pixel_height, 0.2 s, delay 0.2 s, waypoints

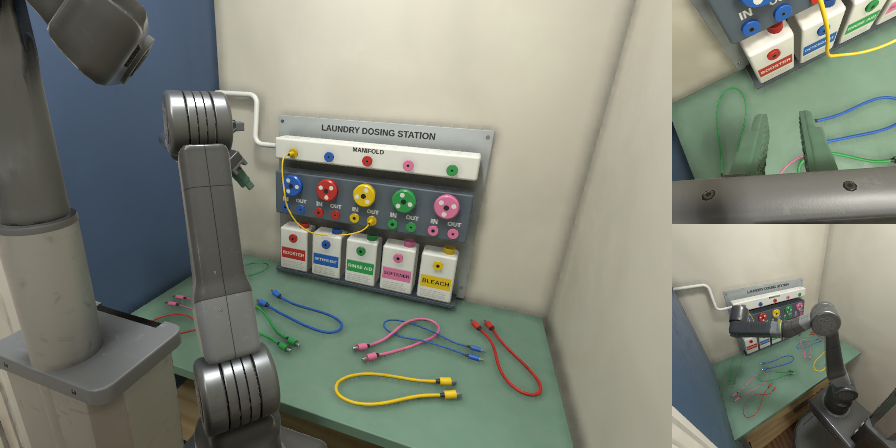R -252 281 1071, 42 79 44, 72 0 -69, 25. Base. Camera 663, 1 35 94, 100 -4 0

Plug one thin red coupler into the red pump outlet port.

R234220292499531501500 B501500500
